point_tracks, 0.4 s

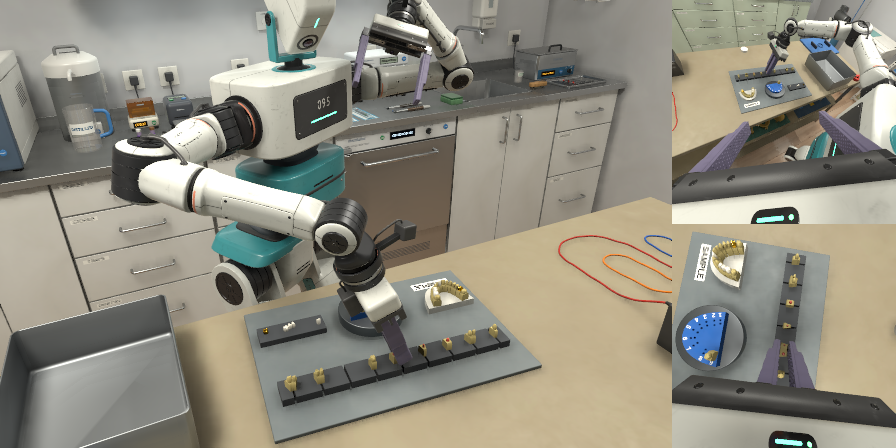R 102 202 797, 37 77 52, 30 43 -85, 15. L 111 -294 1084, -20 93 -30, -96 -25 -12, 128. Camera 594, -4 -89 -46
0: (374.1, 297.5, 0.734)
1: (394.2, 342.3, 0.812)
2: (403.2, 356.5, 0.782)
10: (395.3, 42.7, 1.120)
11: (353.6, 78.5, 1.075)
12: (418.0, 97.5, 1.093)

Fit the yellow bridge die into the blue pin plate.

0: (374.1, 285.4, 0.724)
1: (395.2, 333.1, 0.799)
2: (402.7, 344.6, 0.775)
